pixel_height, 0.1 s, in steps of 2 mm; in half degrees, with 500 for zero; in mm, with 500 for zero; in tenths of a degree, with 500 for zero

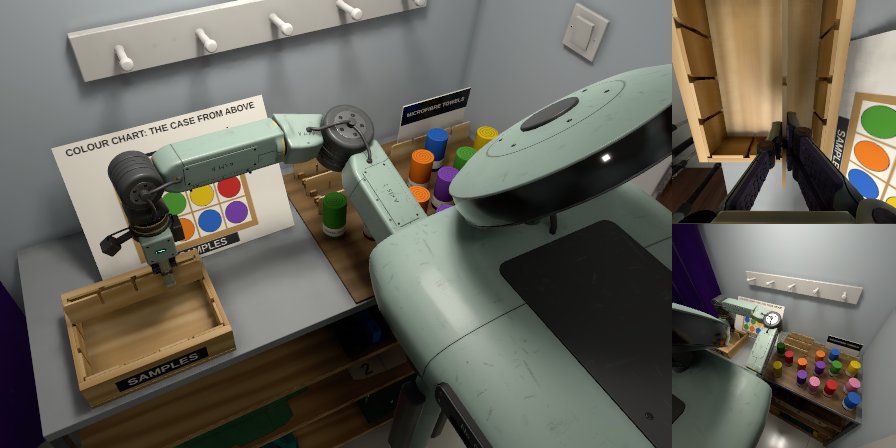R -295 812 622, -1 100 1, -45 -1 89, 3. Base. Camera 1709, 2 73 69, 100 -2 0

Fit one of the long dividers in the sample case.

R168278446500500500497
